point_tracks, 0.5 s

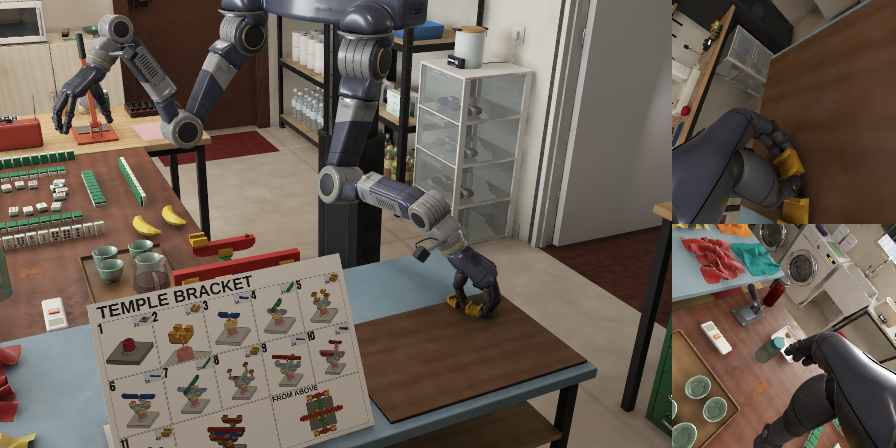R -595 -240 1723, -1 91 42, -68 30 -67, 96, tips 15 -12 123, 21 106 124, 4 106 125, -13 107 122, -28 104 102. L 298 178 1548, 7 84 54, -86 -23 46, 25, tips 15 -26 124, 23 -66 125, 6 -66 125, -10 -41 57, -21 -40 52. Base. Camera 837, 1 -91 -42
0: (79.3, 72.9, 1.672)
1: (107.8, 117.8, 1.762)
2: (63.6, 128.0, 1.684)
3: (0.015, -0.012, 0.123)
4: (0.021, 0.106, 0.124)
5: (0.004, 0.106, 0.125)
6: (-0.013, 0.107, 0.122)
7: (-0.028, 0.104, 0.102)
10: (475.9, 260.8, 1.483)
11: (463.8, 303.1, 1.559)
12: (483.7, 309.0, 1.538)
13: (0.015, -0.026, 0.124)
14: (0.023, -0.066, 0.125)
15: (0.006, -0.066, 0.125)
16: (-0.010, -0.041, 0.057)
17: (-0.021, -0.040, 0.052)
base: (0.000, 0.000, 0.000)

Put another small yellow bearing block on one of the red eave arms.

10: (471.2, 250.8, 1.474)
11: (462.7, 294.7, 1.546)
12: (476.2, 298.8, 1.531)
13: (0.016, -0.041, 0.120)
14: (0.023, -0.060, 0.123)
15: (0.006, -0.059, 0.123)
16: (-0.010, -0.042, 0.057)
17: (-0.021, -0.041, 0.051)
